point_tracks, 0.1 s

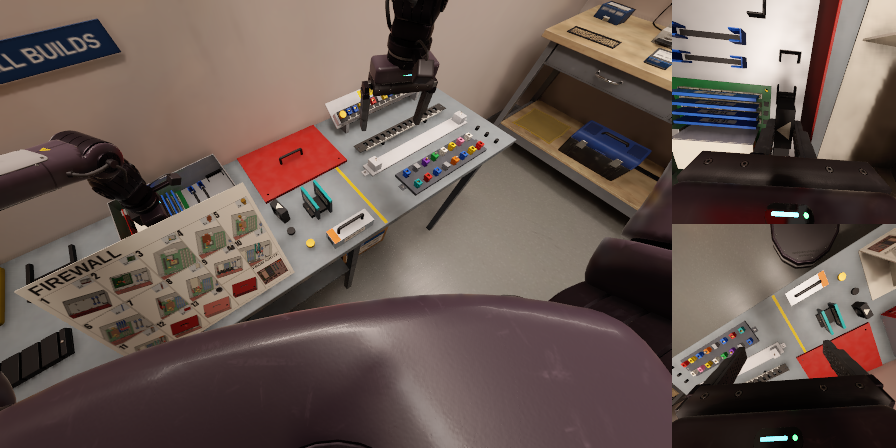R 119 -224 501, 0 49 87, -99 15 -8, 110. L -466 10 670, -1 49 87, 62 69 -38, 24. Base. Camera 668, 0 -49 -87
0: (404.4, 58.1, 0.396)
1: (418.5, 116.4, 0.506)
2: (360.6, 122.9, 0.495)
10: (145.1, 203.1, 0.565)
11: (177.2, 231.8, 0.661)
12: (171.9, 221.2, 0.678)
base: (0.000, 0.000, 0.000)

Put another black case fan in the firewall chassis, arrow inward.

10: (148.2, 205.5, 0.575)
11: (179.1, 232.8, 0.672)
12: (174.4, 223.5, 0.687)
